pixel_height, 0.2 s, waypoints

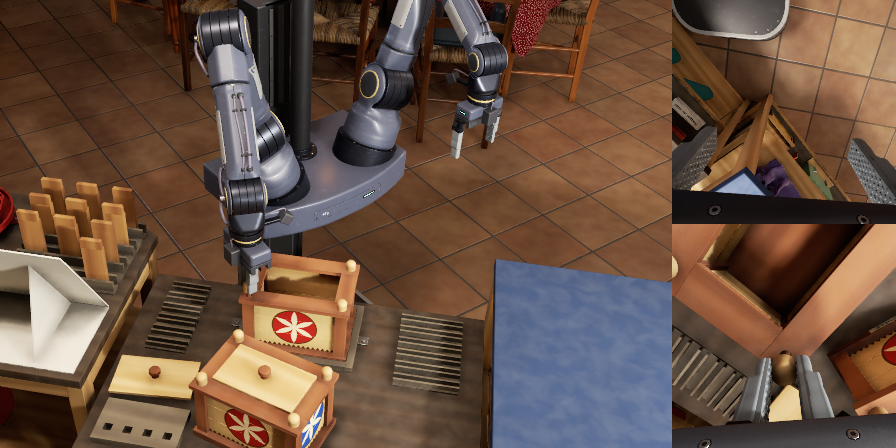R -130 1166 1277, 0 100 0, 58 0 -81, 20. L 373 1069 1684, 0 100 0, 77 0 64, 110. Base. Camera 1350, 3 62 79, 100 -4 0

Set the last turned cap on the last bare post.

R248283181500500500480 L472144282500500500500 B500500500
